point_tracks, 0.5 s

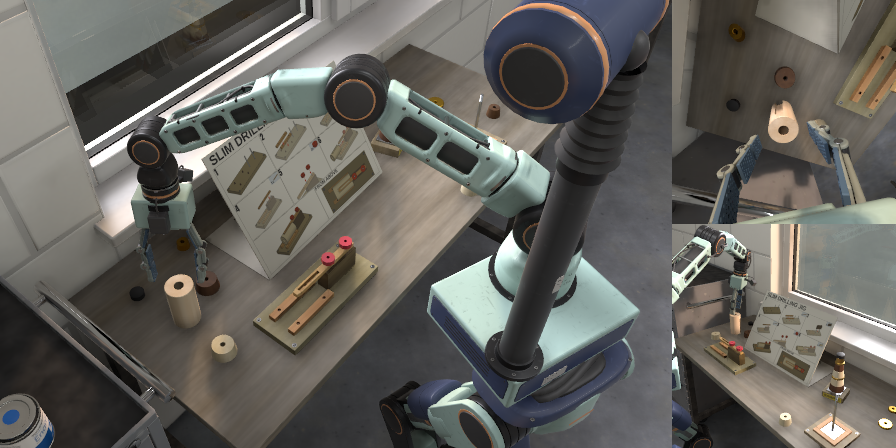R -301 89 1272, 0 79 61, 100 2 -2, 80. Base. Camera 1135, 0 -68 -73
0: (165.9, 219.4, 1.199)
1: (148.8, 269.6, 1.273)
2: (201.7, 270.9, 1.270)
base: (0.000, 0.000, 0.000)

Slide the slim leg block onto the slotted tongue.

0: (167.8, 229.5, 1.212)
1: (150.9, 278.9, 1.286)
2: (203.3, 279.5, 1.285)
